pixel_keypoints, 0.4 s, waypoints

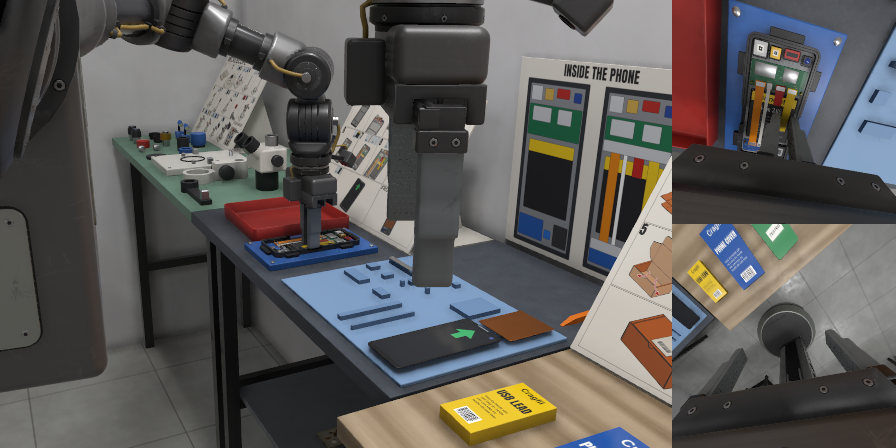R 49 3 409, -1 95 30, 4 30 -95, 110. L -44 27 1160, -1 95 31, 47 27 -84, 13. Base. Camera 1188, 1 -95 -30

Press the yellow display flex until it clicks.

R588204500 L485415507487516511482511502 B500500500
